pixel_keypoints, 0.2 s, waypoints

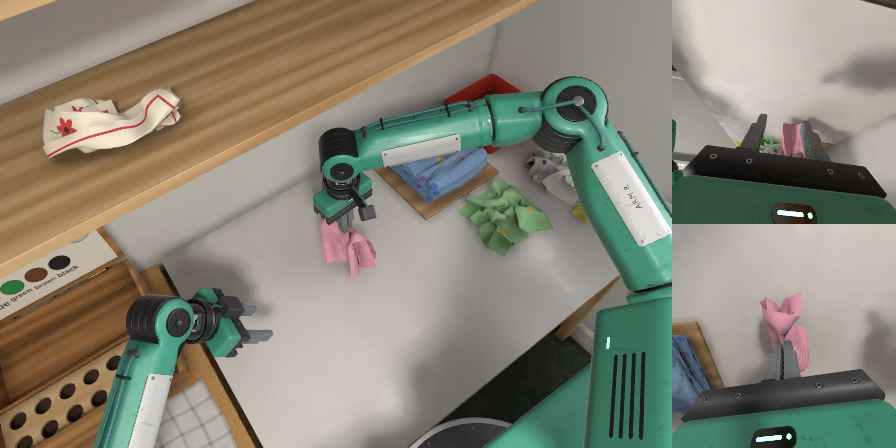R 19 2 968, 6 58 81, -77 55 -33, 2. L -143 179 840, 52 19 83, -57 -64 51, 50. Base. Camera 938, -7 -58 -81

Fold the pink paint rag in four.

R505444500511496499505502501 L371644500 B500500500
